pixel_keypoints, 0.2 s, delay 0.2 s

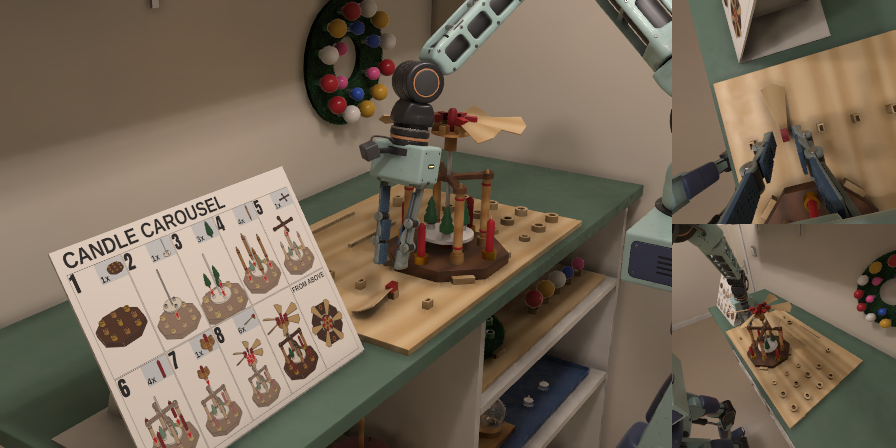R 91 48 1465, -14 98 17, -80 -21 56, 28. Base. Camera 649, 0 -94 -35

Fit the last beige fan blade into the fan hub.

R565441501566553501542544501 B500500500
